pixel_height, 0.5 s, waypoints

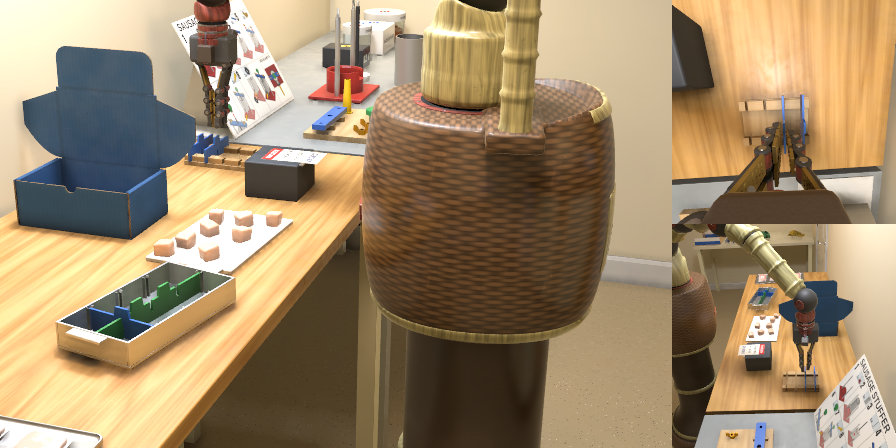R -253 575 2177, 1 100 0, -94 1 33, 8. Camera 673, 0 35 94, 100 -1 0

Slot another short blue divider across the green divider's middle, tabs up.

R215120091501500500501
